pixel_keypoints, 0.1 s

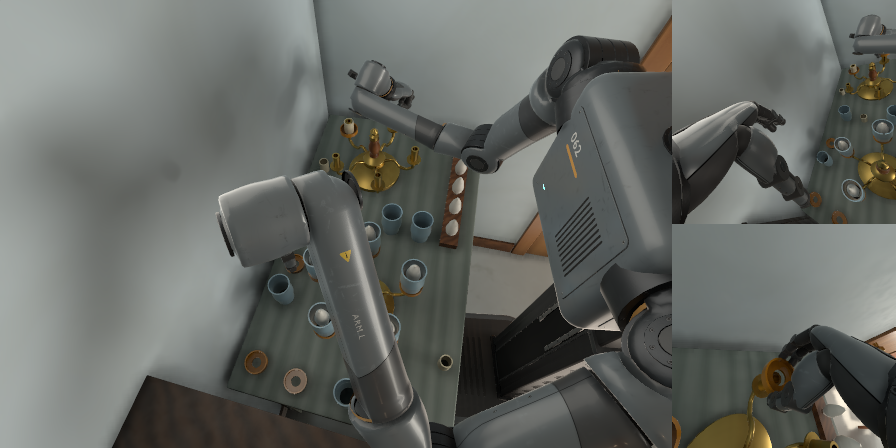R 183 -352 1189, 9 51 86, 78 -57 25, 51, tips 16 12 124, 27 79 124, 6 79 125, -13 42 57. L -99 15 578, 8 51 86, 55 69 -46, 96, tips 17 13 122, 29 -106 123, 6 -107 125, -13 -40 67. Base. Camera 1018, -8 -51 -86

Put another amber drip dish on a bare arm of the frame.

R559283503551337504565324500t502519498i499490499m500490498r500499500 L412444500t500500500r500500500 B500500500
